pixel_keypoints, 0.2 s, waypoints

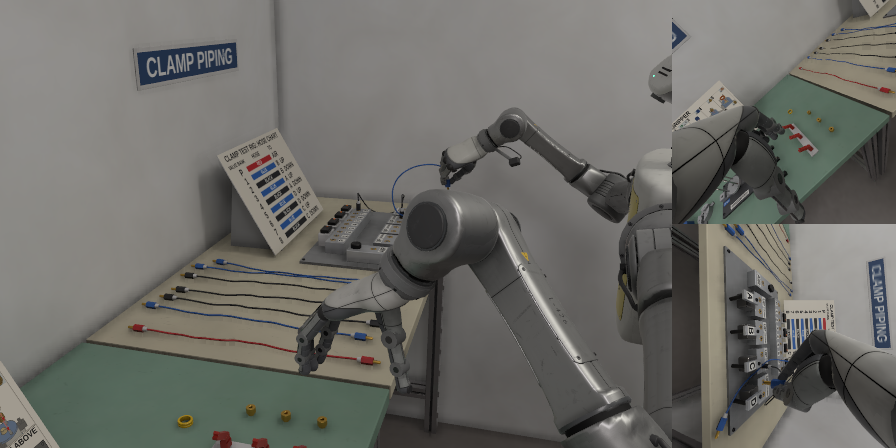R 315 -122 1750, -20 52 83, -95 12 -30, 0, tips 17 40 133, 17 62 135, 7 49 68, -11 47 60. L 29 179 776, 1 95 32, 89 13 -43, 104, tips 9 10 133, 25 -112 135, 7 -113 135, -11 -113 131. Base. Camera 1469, -1 -95 -32

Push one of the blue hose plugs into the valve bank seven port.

R606397511594435510587436510t505534483i507466482m500500499r500499500 L521581500568731500478696500 B500500500
